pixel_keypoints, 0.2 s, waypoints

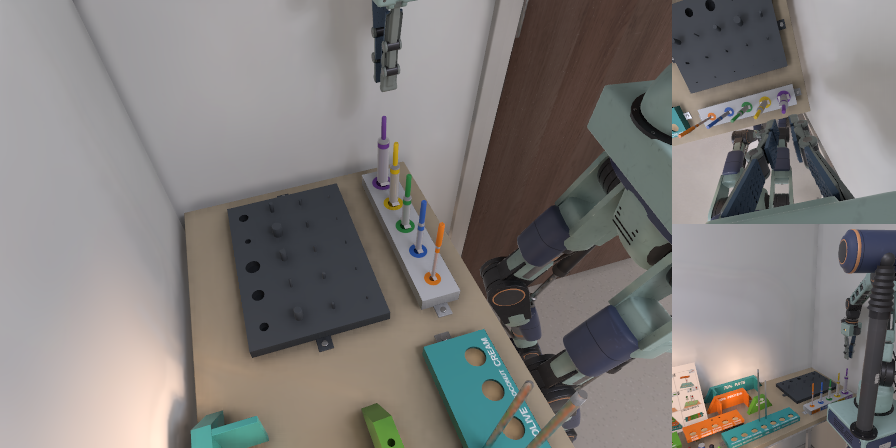R 78 -238 697, 6 66 75, -27 -71 65, 19. Base. Camera 608, -6 -66 -75

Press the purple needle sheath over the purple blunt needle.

done
